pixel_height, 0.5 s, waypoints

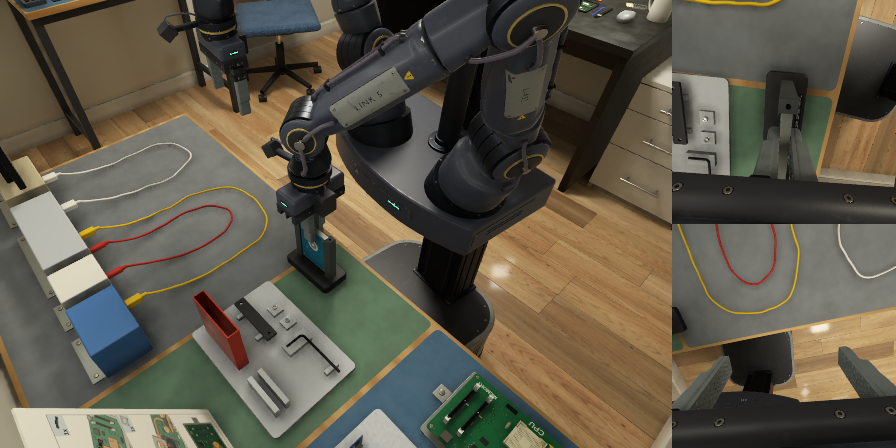R -210 462 794, 0 100 0, -57 0 82, 110. L -44 593 545, 0 100 0, 72 0 69, 9. Base. Camera 699, -1 72 69, 100 1 0

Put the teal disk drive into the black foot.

R229094237 L312227116500500500491
